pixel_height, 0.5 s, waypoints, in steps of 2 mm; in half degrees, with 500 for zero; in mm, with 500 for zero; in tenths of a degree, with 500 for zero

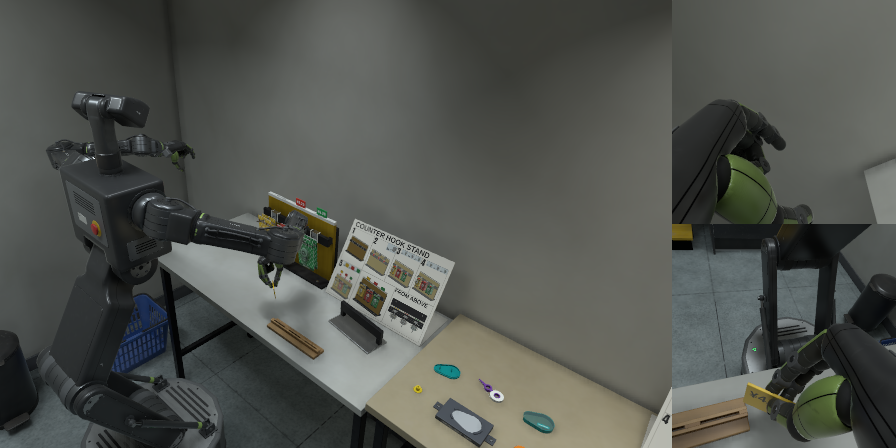R -165 923 1272, 15 92 -37, -97 7 -23, 0, tips 15 39 124, 23 52 125, 6 51 125, -10 43 56, -22 42 51. L -569 706 1777, 27 86 43, -45 50 -74, 38, tips 15 -10 124, 15 -83 126, 6 -44 74, -10 -41 66, -21 -39 59. Base. Camera 1829, 2 47 88, 100 -5 0

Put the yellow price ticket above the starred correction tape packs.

R268256480505563496501t501515494i498492497m499492496r500499500l500500500 L186162561500500500499t500500500i500500500m500500500r500500500l501500499
